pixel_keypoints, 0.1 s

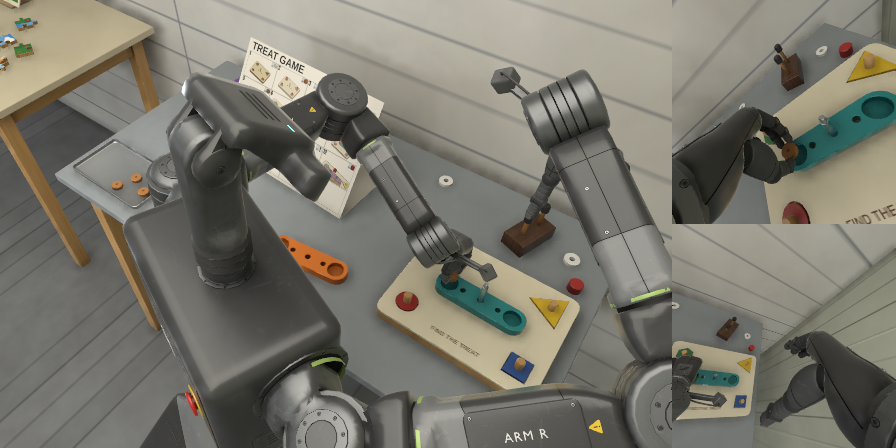R 318 -41 765, -1 65 76, 85 -39 35, 96, tips 15 -12 123, 21 106 124, 4 106 125, -13 107 122, -28 104 102. L 239 101 1132, -1 65 76, -59 61 -53, 21, tips 14 -29 124, 24 -66 126, 6 -65 125, -10 -41 61, -21 -40 55. Base. Camera 1010, 1 -65 -76

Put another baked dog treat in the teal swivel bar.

R756355500695479500753433500 L623524510609584512615571505t501495499i499503499m500502499r500500500l500500500 B500500500
